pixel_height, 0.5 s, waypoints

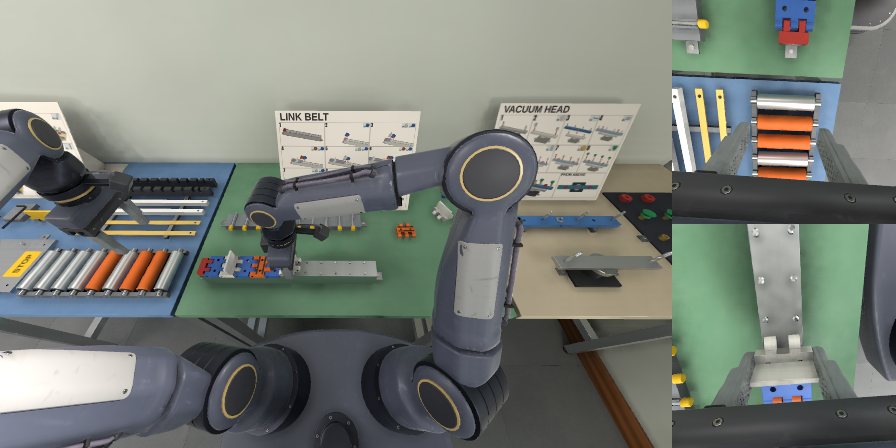R -113 512 262, 0 100 0, 1 0 -100, 55. L -437 400 274, 0 100 0, -4 0 -100, 67. Base. Head 0 53. Camera 591, 0 80 60, 100 0 0

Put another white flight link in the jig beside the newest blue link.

R290264068500500500489 L130233191500500500500 B500500500 E501499
